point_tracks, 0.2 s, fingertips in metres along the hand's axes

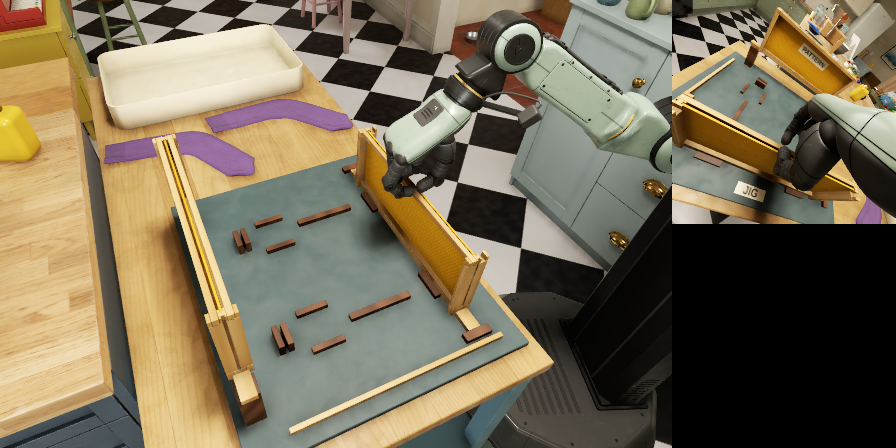R 128 -52 751, 1 68 73, -95 23 -21, 0, tips 22 43 129, 25 67 131, 8 54 75, -14 45 71. Base. Camera 658, 1 -69 -73
0: (421.6, 131.7, 0.663)
1: (417.4, 190.2, 0.753)
2: (406.4, 192.8, 0.749)
3 thumb: (0.022, 0.043, 0.129)
4 index: (0.025, 0.067, 0.131)
5 middle: (0.008, 0.054, 0.075)
6 ring: (-0.014, 0.045, 0.071)
base: (0.000, 0.000, 0.000)

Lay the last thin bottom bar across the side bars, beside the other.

0: (421.6, 131.6, 0.663)
1: (419.0, 189.8, 0.754)
2: (404.9, 193.1, 0.749)
3 thumb: (0.022, 0.038, 0.129)
4 index: (0.024, 0.074, 0.130)
5 middle: (0.008, 0.052, 0.084)
6 ring: (-0.014, 0.047, 0.076)
